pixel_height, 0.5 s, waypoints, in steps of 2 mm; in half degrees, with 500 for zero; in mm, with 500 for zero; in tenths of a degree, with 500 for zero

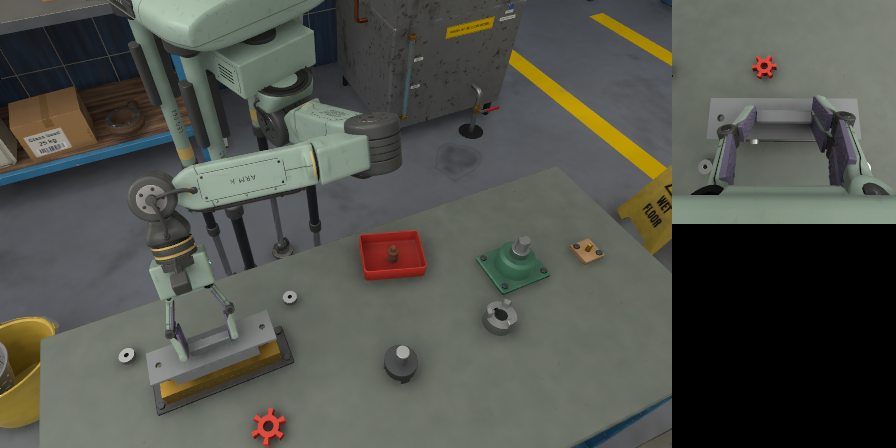R -226 684 336, 22 82 -53, -93 0 -38, 70. Base. Camera 1670, -2 77 64, 100 2 0

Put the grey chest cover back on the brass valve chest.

R208339488500500500488
